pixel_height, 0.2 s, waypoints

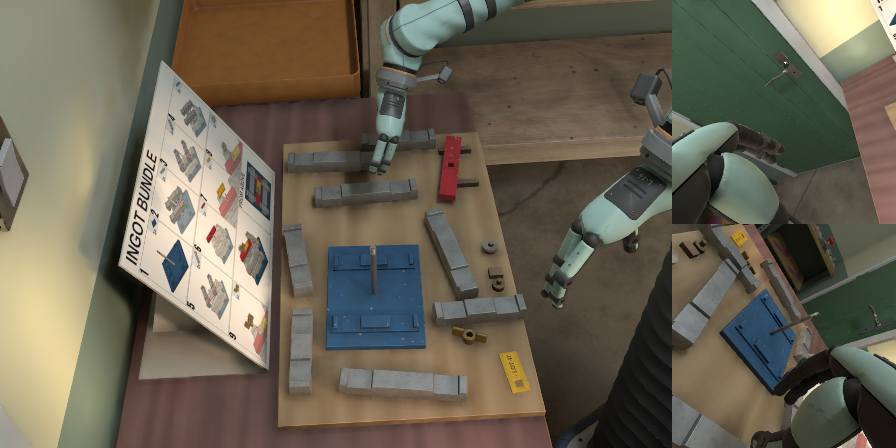R 26 844 915, -26 96 0, -16 -4 -99, 36, tips 13 16 104, 18 64 105, 3 66 105. L 209 560 446, 0 100 0, 84 0 54, 81, tips 13 10 103, 18 -89 104, 3 -90 105. Base. Camera 962, -4 74 67, 100 5 0

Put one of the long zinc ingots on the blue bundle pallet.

R372167089500483506505t500496500i500502500m500500500 L592267402500500500500 B500500500
